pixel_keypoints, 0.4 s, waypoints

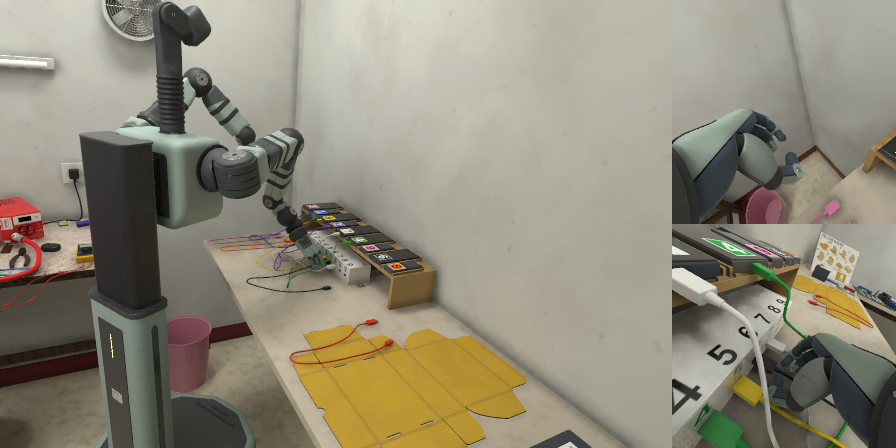R -50 140 1475, 35 80 48, 42 33 -85, 7, tips 15 25 89, 15 54 91, 6 36 62, -8 34 55. L -266 -160 1725, 39 79 48, 37 34 -86, 11, tips 14 -23 90, 15 -56 92, 5 -36 62, -8 -34 55. Base. Camera 647, 8 -94 -33

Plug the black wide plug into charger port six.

R469514495481552498485559492t499495501i499504500m500500500r500500500 L417399500433439503431437497t500500500i500500500m500500500r500500500 B500500500
